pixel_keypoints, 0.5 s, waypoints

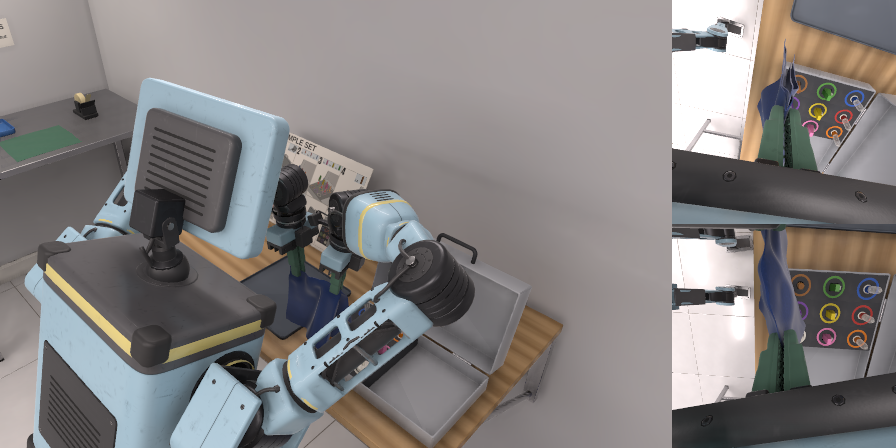R 1 134 1161, -14 79 60, 47 -48 74, 3. L -85 101 1210, 9 87 48, 68 -41 61, 4. Base. Camera 1022, 0 -83 -56

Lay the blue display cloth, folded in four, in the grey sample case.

R508528501498594503501588499 L455496501466561502457570499 B465422467
